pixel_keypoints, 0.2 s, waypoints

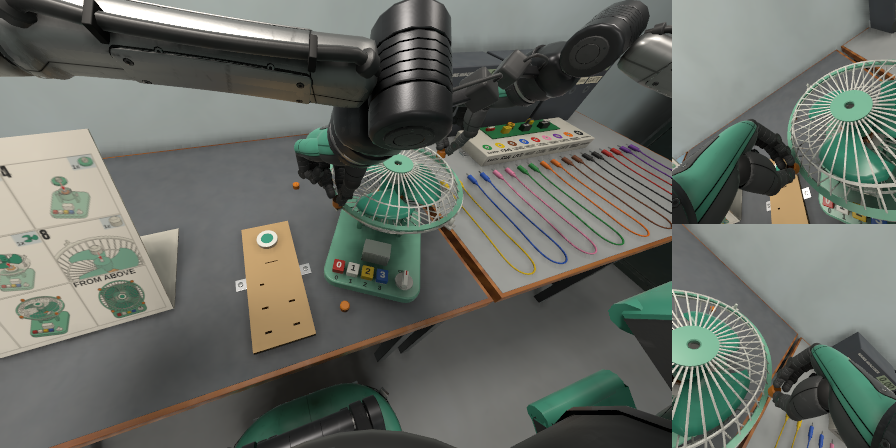R 213 -151 463, -7 61 79, -44 -73 52, 3, tips 15 37 124, 23 54 124, 6 57 125, -9 41 66, -21 39 60. L 4 -47 364, -5 62 79, 44 72 -54, 1, tips 15 -37 125, 23 -52 123, 6 -54 124, -10 -40 66, -22 -39 60. Base. Camera 448, 5 -63 -77

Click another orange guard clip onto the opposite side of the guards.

R637300547613402530602389537t500500500i501505502m500500500r500500500l500500499 L506360560504475535497458544t500500500i502491504m501496503r500500500l501500500 B500500500
